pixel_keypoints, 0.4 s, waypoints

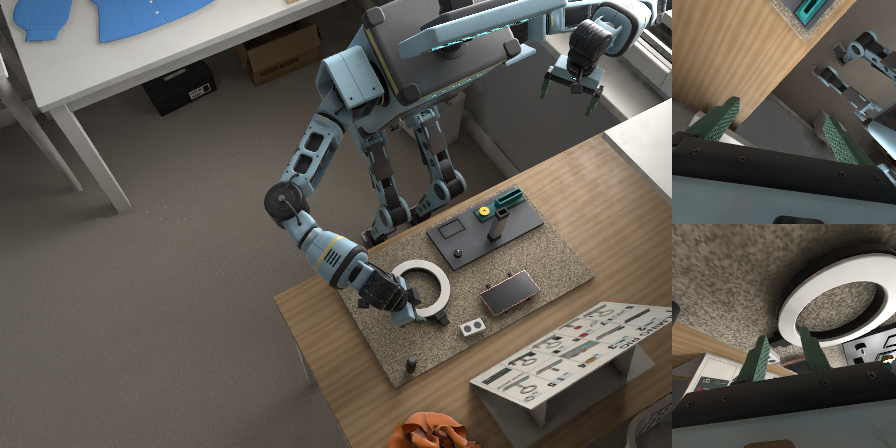R 208 220 1538, 54 34 77, -19 -84 51, 40. L 596 -316 1576, 6 51 86, -85 -43 31, 110. Base. Camera 2267, -5 -51 -86

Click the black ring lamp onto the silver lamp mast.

R565614523589647521583615521 L741266500 B500500500
